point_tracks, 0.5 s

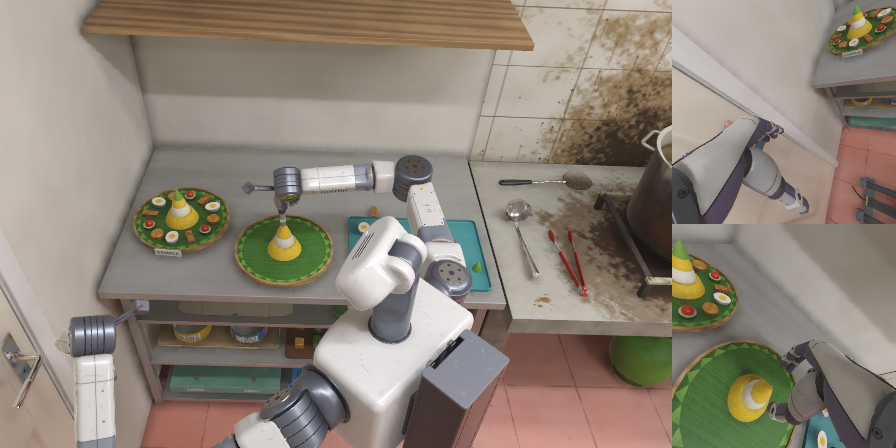R -154 -30 1642, -4 73 68, -9 -68 73, 55, tips 15 12 125, 24 82 126, 6 82 126, -10 40 66, -21 39 60. L -493 276 1174, -4 73 68, 72 50 -49, 96, tips 15 12 123, 21 -106 124, 4 -106 125, -13 -107 122, -28 -104 102. Base. Camera 1268, 4 -73 -68
0: (280.4, 179.9, 1.560)
1: (282.0, 221.3, 1.615)
2: (281.3, 204.1, 1.669)
3: (0.015, 0.012, 0.125)
4: (0.024, 0.082, 0.126)
5: (0.006, 0.082, 0.126)
6: (-0.010, 0.040, 0.066)
7: (-0.021, 0.039, 0.060)
10: (81.0, 320.9, 1.092)
11: (111.0, 374.0, 1.146)
12: (82.3, 339.6, 1.202)
13: (0.015, 0.012, 0.123)
14: (0.021, -0.106, 0.124)
15: (0.004, -0.106, 0.125)
16: (-0.013, -0.107, 0.122)
17: (-0.028, -0.104, 0.102)
base: (0.000, 0.000, 0.000)

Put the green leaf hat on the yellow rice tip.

0: (280.4, 180.0, 1.561)
1: (282.0, 223.1, 1.610)
2: (281.2, 202.5, 1.675)
3: (0.015, -0.012, 0.123)
4: (0.015, 0.106, 0.124)
5: (0.006, 0.045, 0.078)
7: (-0.021, 0.039, 0.059)
10: (81.0, 320.9, 1.092)
11: (111.0, 374.0, 1.146)
12: (82.3, 339.6, 1.203)
